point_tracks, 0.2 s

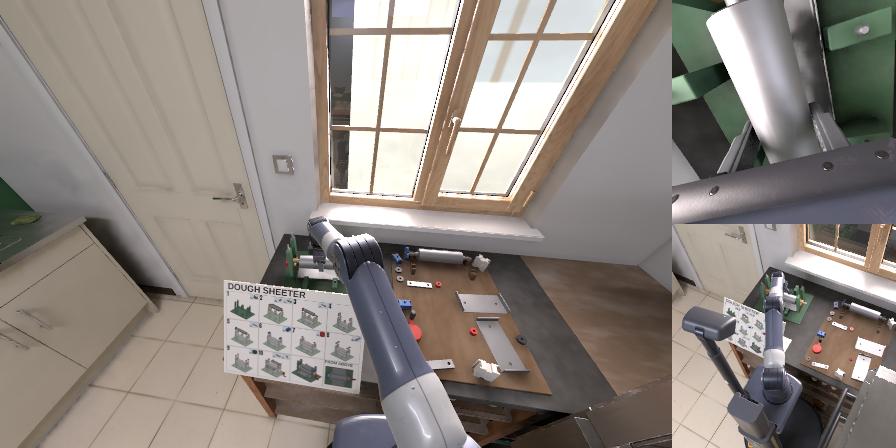R -60 167 963, 1 70 72, -6 72 -70, 56. Base. Camera 798, 0 -79 -62
0: (319.4, 244.1, 0.877)
1: (321.9, 254.6, 0.989)
2: (320.1, 269.3, 0.936)
base: (0.000, 0.000, 0.000)

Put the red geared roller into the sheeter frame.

0: (319.4, 244.4, 0.876)
1: (322.0, 253.2, 0.994)
2: (319.7, 270.9, 0.931)
